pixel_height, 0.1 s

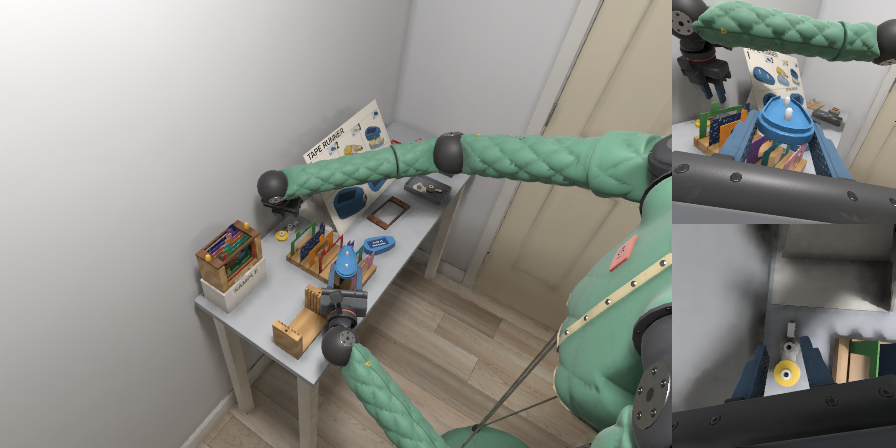R -108 960 987, 13 88 45, 96 0 -29, 36. L 65 876 691, 7 -5 100, 100 0 -7, 56. Camera 1048, 3 71 70, 100 -4 0

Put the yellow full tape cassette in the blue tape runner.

R288212082500500500500 L345269173500500500490
